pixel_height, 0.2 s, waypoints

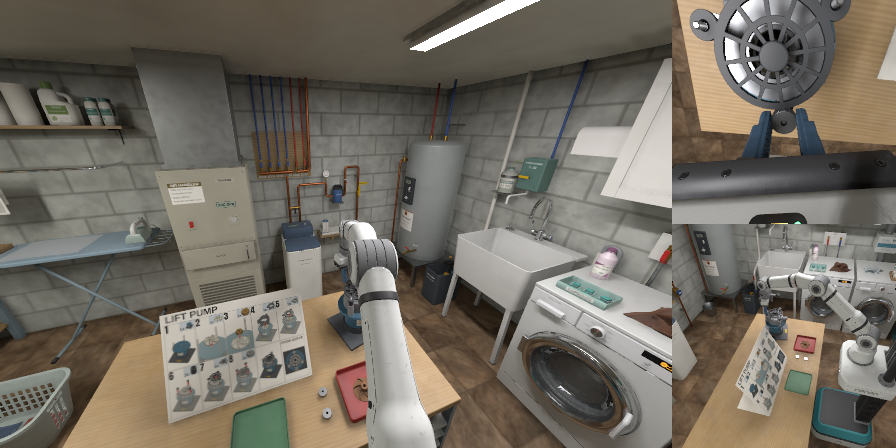R 51 572 771, 0 100 0, -87 0 -49, 26. Base. Camera 780, 0 39 92, 100 0 0

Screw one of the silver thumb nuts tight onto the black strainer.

R347278207500524501475 B500500500
